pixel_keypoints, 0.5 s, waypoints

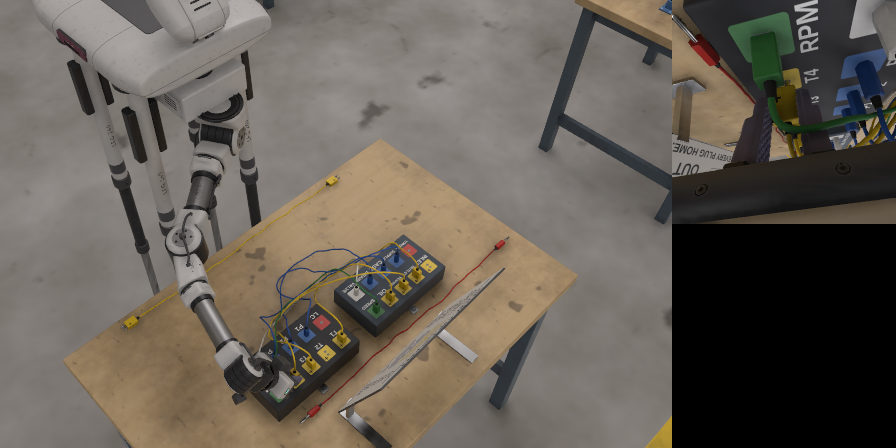R -106 367 1715, 41 20 89, -70 -56 45, 23. Base. Camera 1649, 1 -64 -77

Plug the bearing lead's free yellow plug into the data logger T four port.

R432730509459734512453726506 B500500500
